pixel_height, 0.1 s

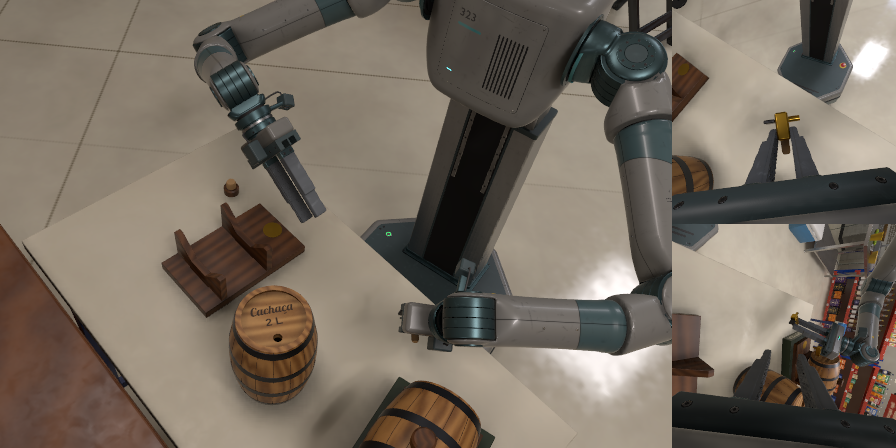R 31 896 741, 57 57 -59, 41 -82 -40, 44. L 234 1018 586, -9 89 45, 99 12 -3, 21. Base. Camera 1101, 7 78 62, 100 -8 0

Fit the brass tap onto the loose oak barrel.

R324225195 L382296120526467512479 B500500500
